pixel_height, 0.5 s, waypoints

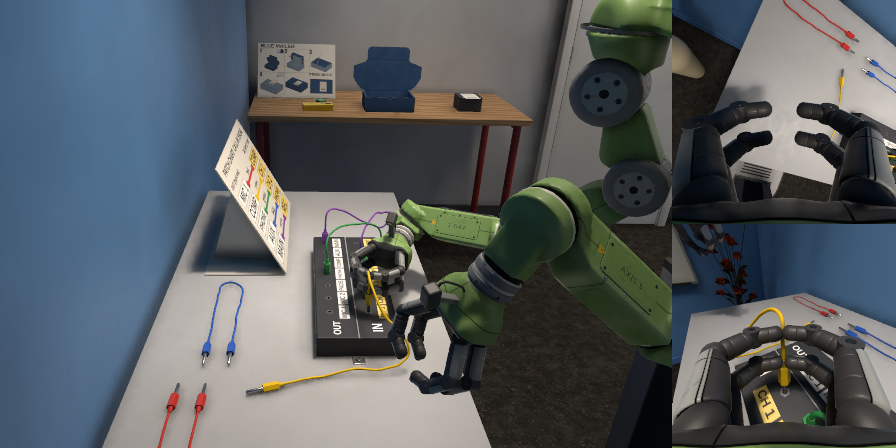R 78 559 915, -45 15 -88, -89 -2 45, 0, tips 18 -8 131, 18 6 132, -18 8 130, -18 -9 130. L 114 468 559, -49 87 2, -40 -25 88, 23, tips 18 20 130, 18 -20 130, -18 -20 131, -18 20 131. Base. Camera 678, 1 43 90, 100 -3 0

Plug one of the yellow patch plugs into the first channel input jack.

R366292097525500487500t500511492i500483488m500485490r500515491 L413369210i500500500m500500500r500500500
